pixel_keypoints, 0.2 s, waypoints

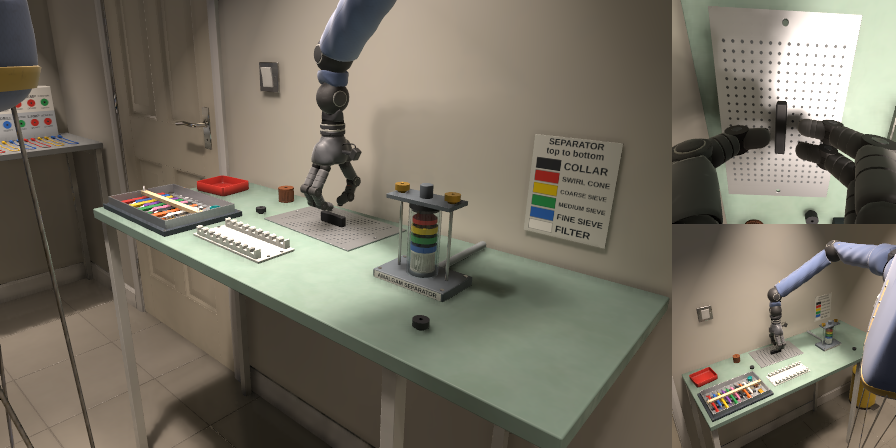R -8 -43 1275, 0 95 32, -74 21 -64, 30, tips 0 -27 158, 15 25 160, -15 25 160. Base. Camera 1267, 0 -95 -32

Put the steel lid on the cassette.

R496413509t500500500i500500500m500500500 B500500500
